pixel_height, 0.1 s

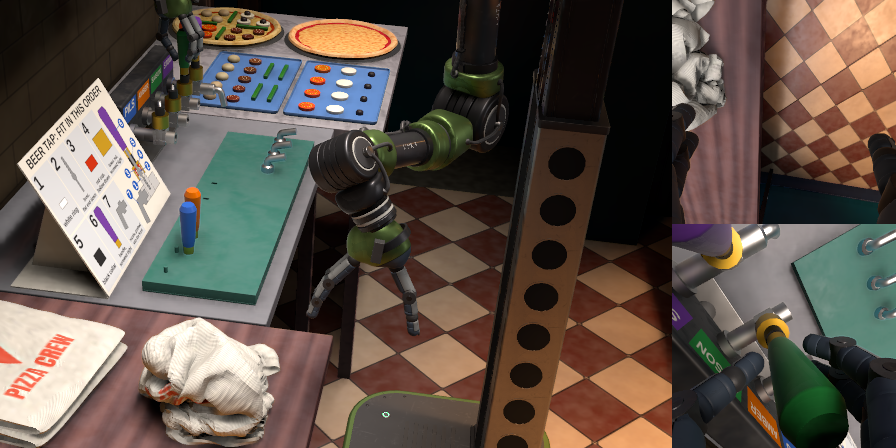R -300 793 2124, 19 98 -10, 84 -22 -49, 30, tips 0 -24 145, 12 23 146, -12 23 147. L 89 827 1180, -12 98 -15, 99 10 -13, 126, tips 0 75 145, 12 -74 147, -12 -74 147. Base. Camera 994, 3 50 87, 100 -6 0

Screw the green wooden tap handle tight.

R182053200500500500496t500504500i500497500m500495499 L363315167500500500500 B500500500
